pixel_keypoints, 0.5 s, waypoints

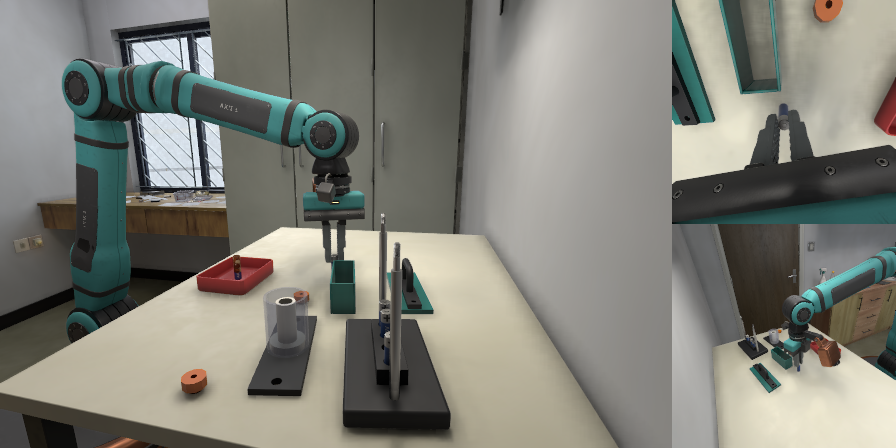R -3 60 667, 2 98 21, -99 4 -10, 13. Camera 1090, -2 -98 -22

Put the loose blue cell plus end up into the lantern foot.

R476406413486507417471509417
